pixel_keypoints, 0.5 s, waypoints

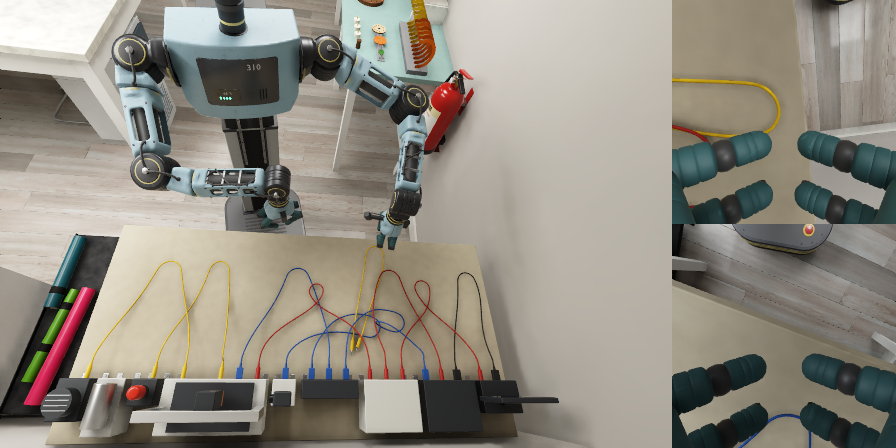R -179 -7 980, -13 46 88, 92 -28 28, 20, tips 19 -18 109, 19 18 109, -19 18 109, -19 -18 109. L 158 41 1026, -14 45 88, 15 -87 47, 14, tips 19 15 108, 19 -15 108, -19 -15 108, -19 15 108. Base. Camera 984, 13 -45 -88

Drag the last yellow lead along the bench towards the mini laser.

R442466500437498499451492501t500500500i500501500m500500500r500500501 L557496499546511501545528497t500501501i500499501m500499502r500501502 B500500500
